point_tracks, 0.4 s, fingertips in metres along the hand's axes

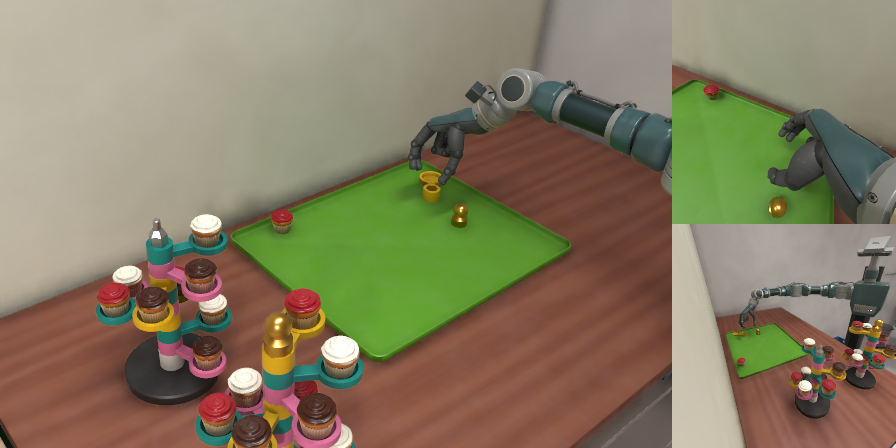R 174 -100 1378, -34 90 29, -65 -44 62, 51, tips 15 13 124, 24 80 125, 6 80 125, -10 40 65, -21 39 59. Base. Camera 778, 4 -83 -56
0: (453.7, 108.0, 1.343)
1: (443.3, 176.9, 1.356)
2: (415.1, 161.6, 1.400)
3 thumb: (0.015, 0.013, 0.124)
4 index: (0.024, 0.080, 0.125)
5 middle: (0.006, 0.080, 0.125)
6 ring: (-0.010, 0.040, 0.065)
7 little: (-0.021, 0.039, 0.059)
base: (0.000, 0.000, 0.000)

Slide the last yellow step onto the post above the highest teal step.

0: (453.7, 108.1, 1.344)
1: (443.4, 177.0, 1.356)
2: (415.1, 161.6, 1.400)
base: (-0.048, -0.086, 0.094)
